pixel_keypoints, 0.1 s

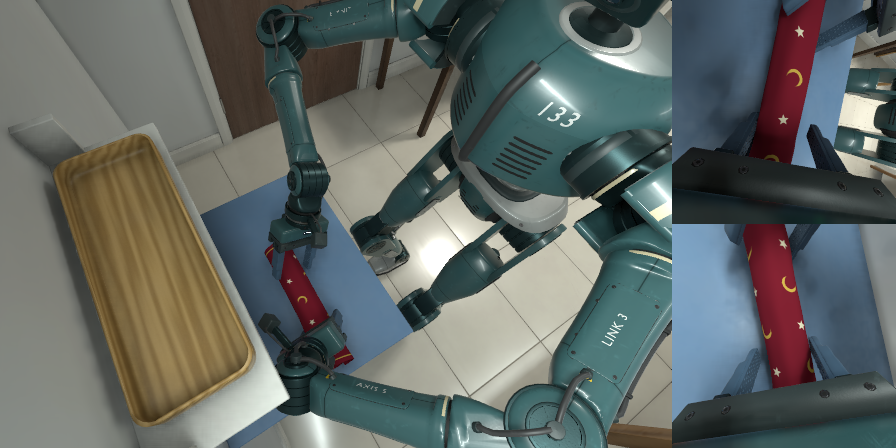R -92 92 741, -20 83 52, -76 21 -62, 67. L -29 202 687, 12 -10 99, 80 -57 -16, 67. Base. Camera 1503, 5 -43 -90

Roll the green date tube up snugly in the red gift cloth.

R463494503472556506436574500 L472694499 B500500500
